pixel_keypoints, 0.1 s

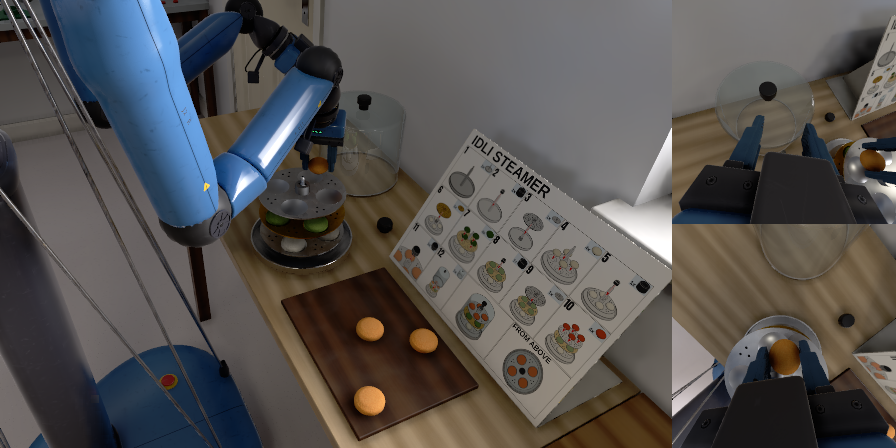R -34 -121 1073, -3 58 81, 100 9 -3, 40. L -19 -291 1171, 73 55 41, -4 62 -78, 52. Base. Camera 744, 5 -78 -63

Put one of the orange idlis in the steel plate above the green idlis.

R474339506461403505488407506 L447239499489307500491285500 B500500500
